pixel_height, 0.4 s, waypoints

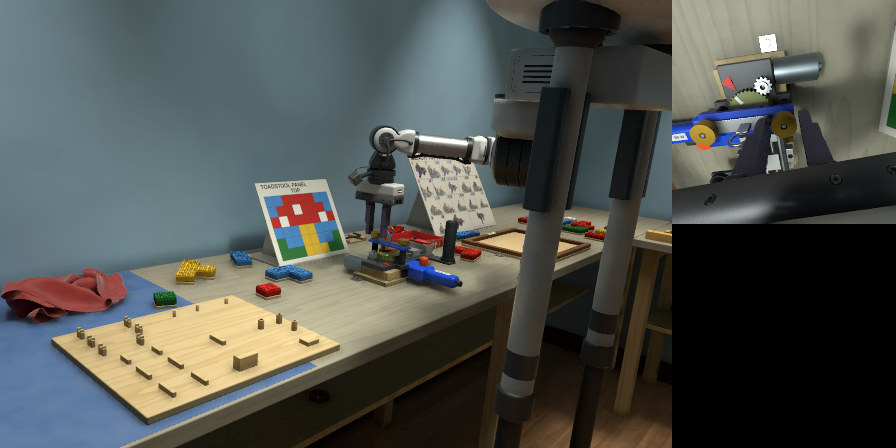R 120 287 1335, 0 100 0, -79 0 61, 31. Base. Camera 397, 1 20 98, 100 -7 0

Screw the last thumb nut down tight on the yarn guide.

R375230110499393500500 B500500500
